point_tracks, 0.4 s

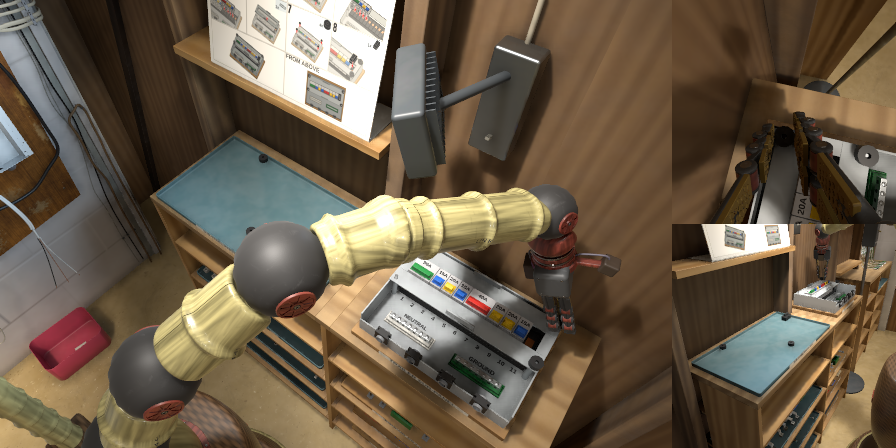R 419 172 880, 38 69 62, -39 73 -56, 22. Base. Camera 919, -1 -61 -79
0: (555.7, 275.9, 0.805)
1: (563.1, 306.4, 0.892)
2: (560.3, 325.6, 0.868)
base: (0.000, 0.000, 0.000)

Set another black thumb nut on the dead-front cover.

0: (555.9, 275.8, 0.804)
1: (563.7, 303.1, 0.895)
2: (559.8, 329.2, 0.863)
